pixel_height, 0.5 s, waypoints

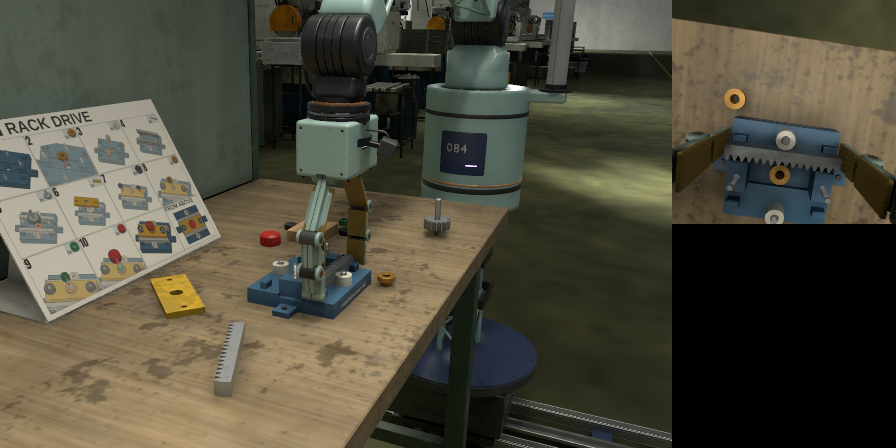R 5 362 908, 0 100 0, -40 0 -91, 150. Base. Camera 401, 0 30 96, 100 -1 0

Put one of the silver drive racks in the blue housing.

R336273038500500500512 B500500500
